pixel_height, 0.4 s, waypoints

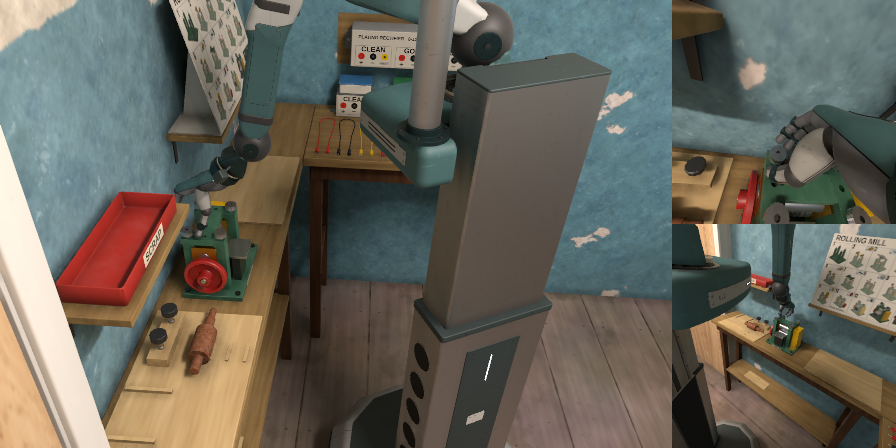R -293 722 988, -16 92 -35, -91 0 43, 35, tips 14 22 124, 24 73 126, 6 72 125. Base. Camera 890, 1 58 81, 100 -2 0

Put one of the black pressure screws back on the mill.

R187227168500500500497t502500500i500498500m500499500 B500500500
